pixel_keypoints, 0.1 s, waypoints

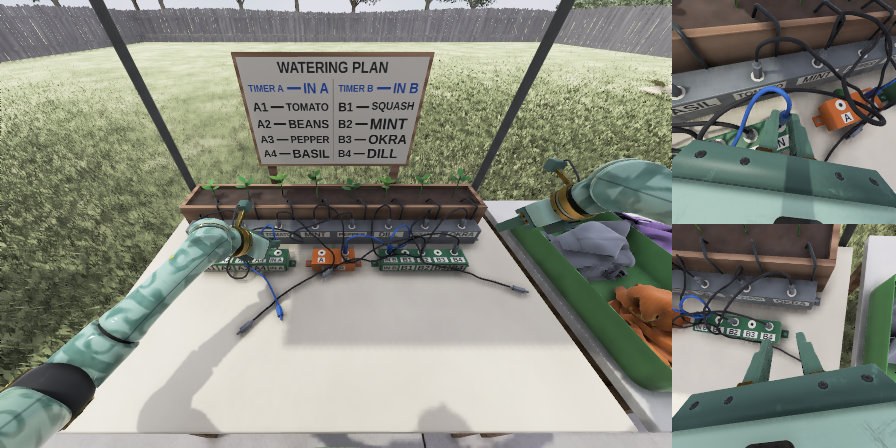R 425 1 551, -16 30 94, 94 -24 24, 34. L -180 52 645, 35 9 93, 87 35 -36, 14. Base. Head 0 43. Camera 573, 0 -73 -68

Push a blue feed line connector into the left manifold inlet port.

R725472500662503500679495500 L406525500439528504434524496 B500500500 E498500
